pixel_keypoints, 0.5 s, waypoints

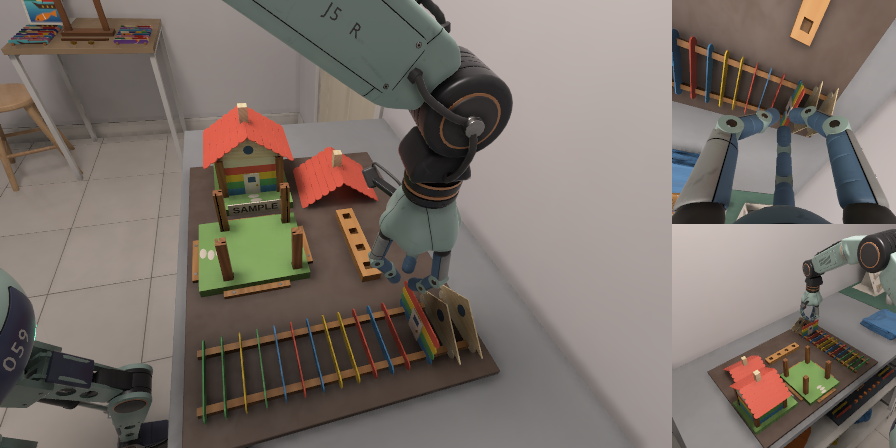R 98 69 477, -2 70 71, 99 -8 11, 14, tips 0 -15 147, 13 8 147, -14 8 146. Base. Camera 1320, 8 -71 -70

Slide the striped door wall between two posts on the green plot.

R608528524577615517601605524t500500500i500500500m501500500
